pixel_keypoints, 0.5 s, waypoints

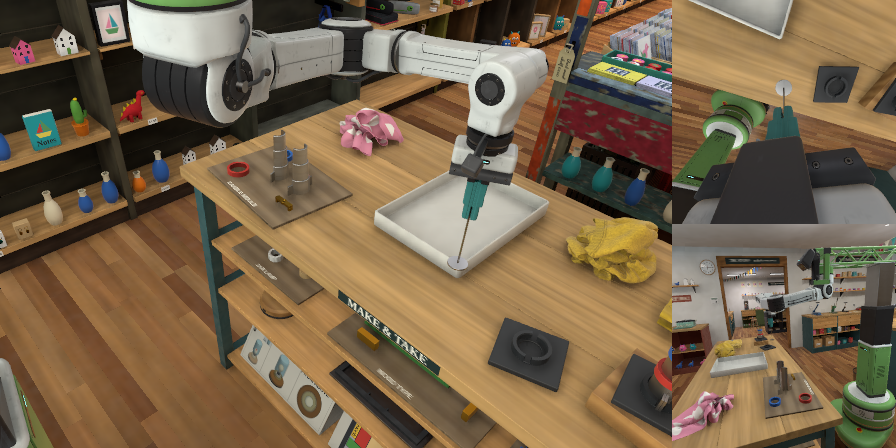R 227 -24 891, -4 79 61, 96 21 -20, 2. Base. Camera 757, 4 -79 -61

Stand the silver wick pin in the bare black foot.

R735455417706548423718551425
